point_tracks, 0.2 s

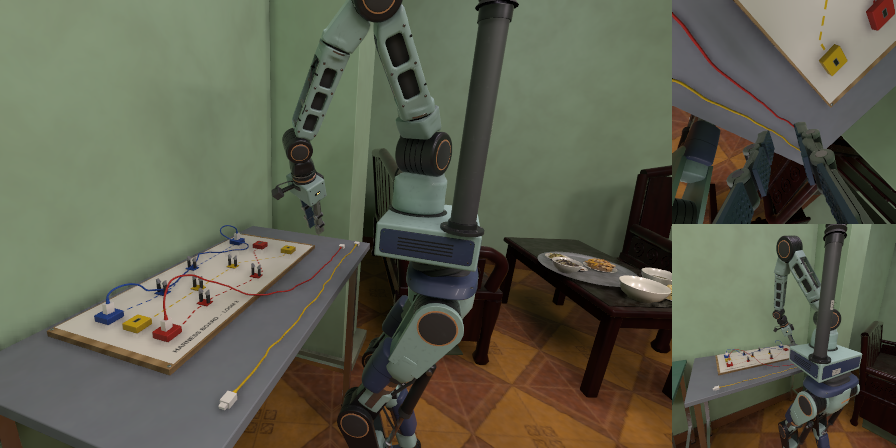R -63 0 1026, 11 68 73, -67 -49 56, 28. Base. Camera 456, 4 -96 -29
0: (307.4, 193.6, 0.939)
1: (319.1, 227.1, 1.013)
2: (309.1, 219.3, 1.040)
base: (0.000, 0.000, 0.000)

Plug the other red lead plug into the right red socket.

0: (316.4, 193.6, 0.984)
1: (330.1, 222.1, 1.066)
2: (318.7, 215.8, 1.090)
